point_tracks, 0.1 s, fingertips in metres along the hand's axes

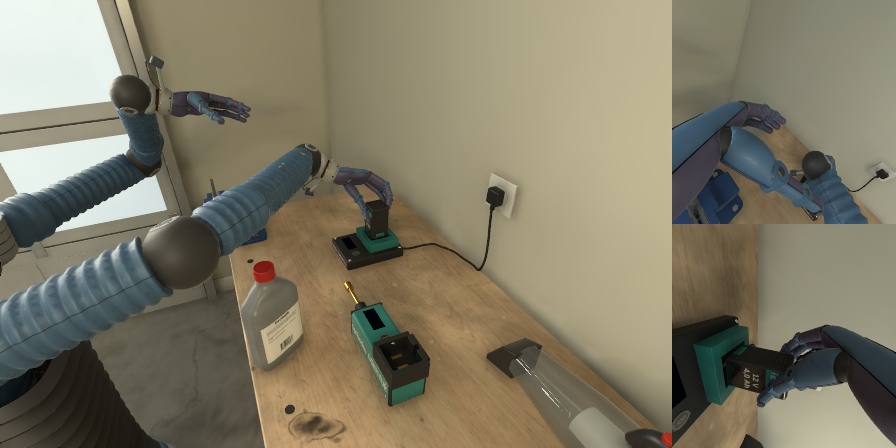R 108 -34 1010, 54 83 -15, 78 -44 44, 54, tips 15 7 145, 23 77 143, 6 75 143, -11 75 138. L -261 -275 939, 92 39 -3, -21 43 -88, 116, tips 15 27 139, 23 -111 142, 6 -111 142, -11 -111 137. Camera 636, -5 -85 -53
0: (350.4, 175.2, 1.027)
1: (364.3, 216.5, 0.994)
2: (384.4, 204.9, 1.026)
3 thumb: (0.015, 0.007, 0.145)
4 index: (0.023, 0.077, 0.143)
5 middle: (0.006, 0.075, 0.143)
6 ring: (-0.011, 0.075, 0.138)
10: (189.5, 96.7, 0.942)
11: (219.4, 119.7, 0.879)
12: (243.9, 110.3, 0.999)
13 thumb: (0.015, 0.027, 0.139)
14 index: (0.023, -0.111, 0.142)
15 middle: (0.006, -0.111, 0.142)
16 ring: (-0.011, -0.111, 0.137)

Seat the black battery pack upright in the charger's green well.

0: (350.3, 175.5, 1.028)
1: (366.4, 215.5, 0.998)
2: (382.4, 206.2, 1.024)
3 thumb: (0.016, 0.033, 0.146)
4 index: (0.022, 0.055, 0.137)
5 middle: (0.005, 0.065, 0.141)
6 ring: (-0.010, 0.068, 0.136)
10: (189.2, 96.6, 0.942)
11: (219.1, 119.7, 0.879)
12: (243.6, 110.2, 0.998)
